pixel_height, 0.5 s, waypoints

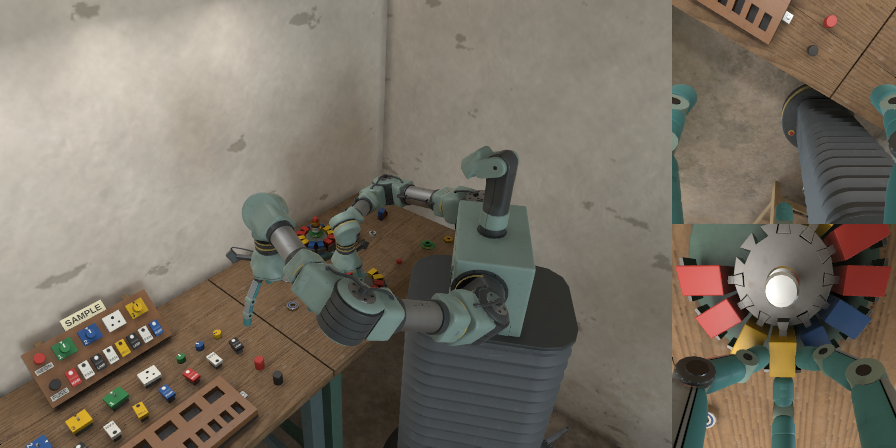R 13 1080 1277, 2 100 3, 29 2 -96, 21, tips 0 -21 147, 16 9 146, -13 7 146. L -152 779 872, 0 100 0, -29 0 96, 142, tips 0 82 147, 71 -41 147, -71 -41 147. Base. Camera 1159, -1 55 84, 100 2 0

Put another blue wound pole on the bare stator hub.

R347262150500487500517t500494500i507504500m491506500 L275300380500501500500 B500500499
